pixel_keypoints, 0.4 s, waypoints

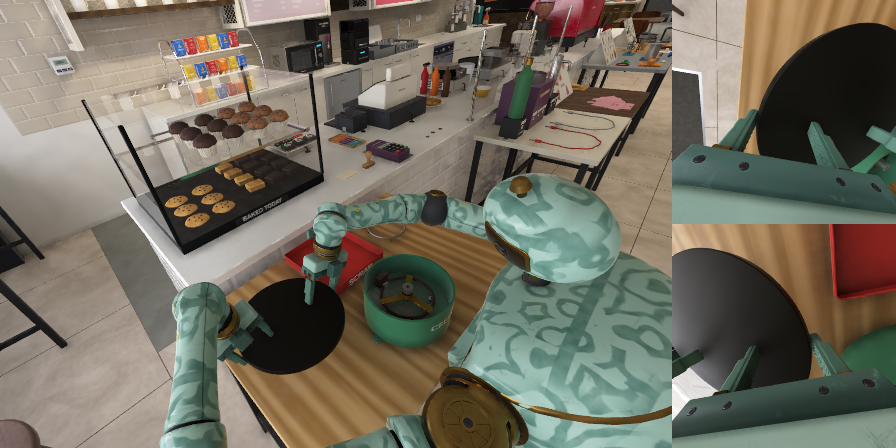R -39 182 803, -13 91 40, 71 -19 67, 70. L -184 276 697, 29 63 72, 66 -68 33, 71. Base. Camera 730, -8 -80 -59

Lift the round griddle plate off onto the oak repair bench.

R493571536475635536497618529 L401673553440678544415721551 B500500500
